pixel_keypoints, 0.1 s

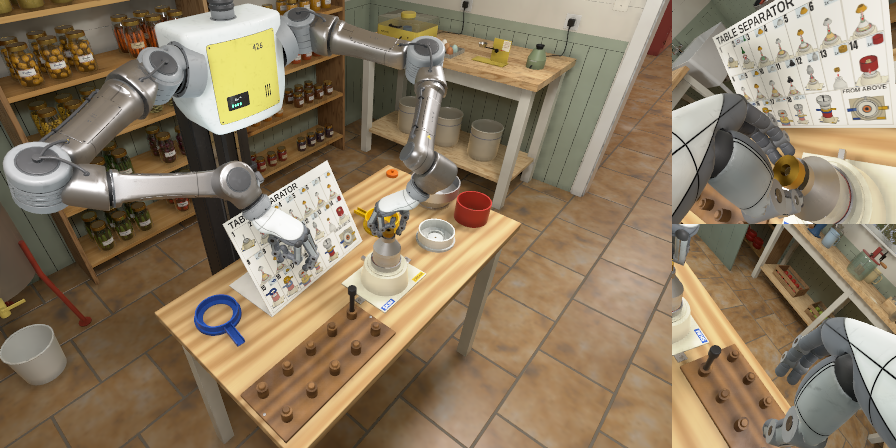R -97 82 999, 2 78 63, 95 18 -26, 48, tips 13 19 134, 25 83 135, 7 83 135, -11 43 71. L 148 18 1222, 2 77 64, 100 -1 -2, 36, tips 14 -24 134, 26 -76 135, 7 -77 136, -11 -45 66. Base. Camera 971, -1 -78 -63

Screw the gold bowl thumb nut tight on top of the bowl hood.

R453490500443547501472557499t500499500m500501500r500501499 L554455501558504507543511493t500500500i500500500m500500500r500501504 B500500500
